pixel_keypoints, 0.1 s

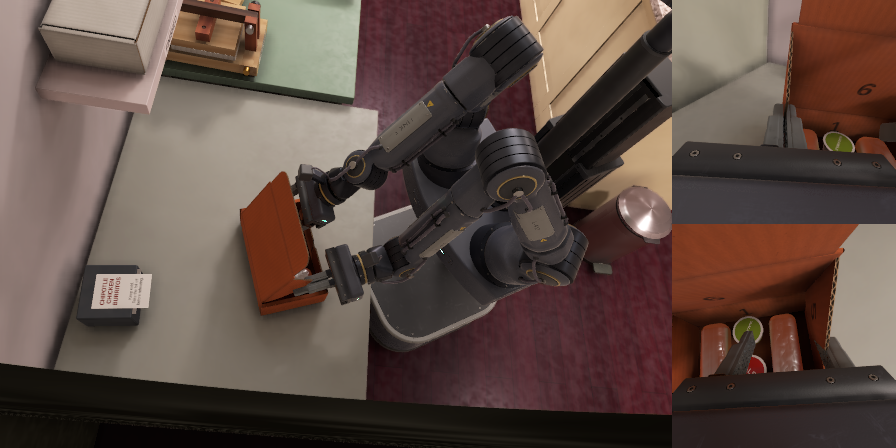R -118 -15 1012, -78 39 48, -21 -90 39, 70. L -76 130 948, -95 28 -12, -30 -89 33, 2. Base. Camera 1027, 15 -40 -90

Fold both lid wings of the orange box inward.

R487453499448514501441463498 L518568504461589501463600503 B500500500
